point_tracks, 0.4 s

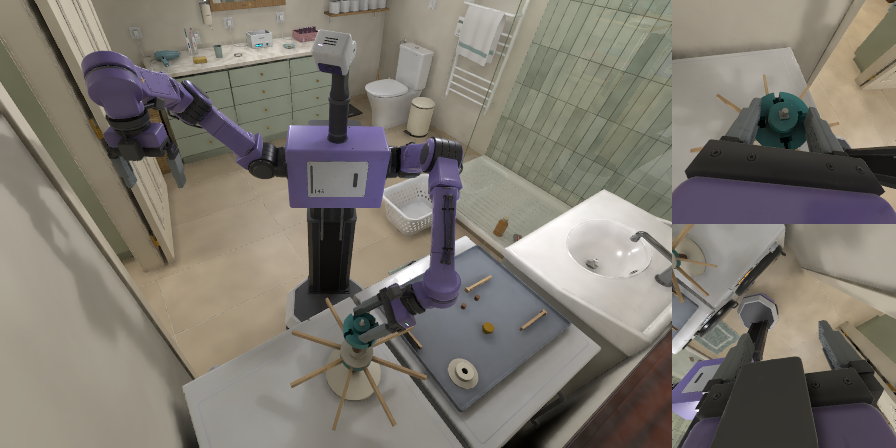R -387 -95 703, -4 71 70, -100 0 -6, 94. L 65 241 793, -80 49 33, -14 -70 70, 62. Base. Camera 1022, 4 -71 -70
0: (132.7, 127.8, 0.619)
1: (182.0, 179.0, 0.706)
2: (127.5, 178.7, 0.700)
10: (404.9, 302.1, 0.753)
11: (358.5, 307.7, 0.822)
12: (365.1, 338.5, 0.765)
base: (0.000, 0.000, 0.000)

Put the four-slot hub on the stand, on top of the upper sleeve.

0: (132.8, 127.8, 0.619)
1: (182.2, 179.0, 0.706)
2: (127.6, 178.7, 0.700)
10: (410.1, 299.8, 0.750)
11: (363.1, 305.6, 0.819)
12: (370.1, 336.4, 0.761)
